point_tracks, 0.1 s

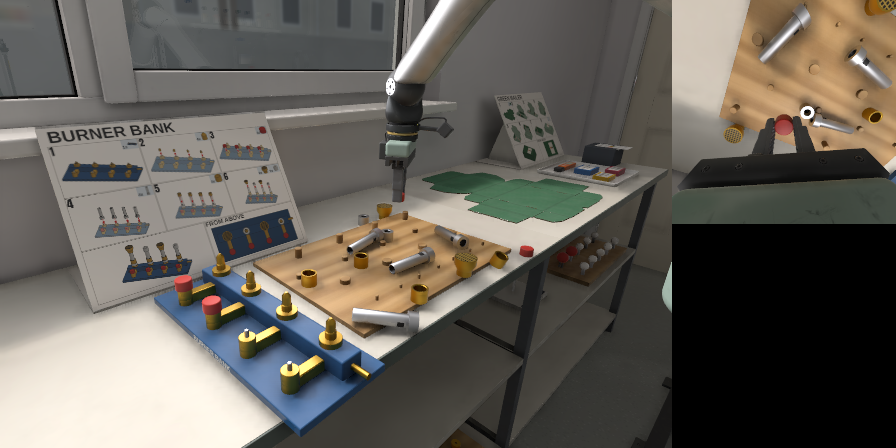R 137 -65 882, -1 93 36, -31 34 -89, 25. Base. Camera 358, 1 -93 -36
0: (401.2, 138.0, 0.839)
1: (399.3, 190.5, 0.902)
2: (395.8, 196.2, 0.862)
base: (0.000, 0.000, 0.000)

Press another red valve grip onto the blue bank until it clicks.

0: (390.6, 135.2, 0.786)
1: (388.0, 192.9, 0.839)
2: (386.1, 195.5, 0.821)
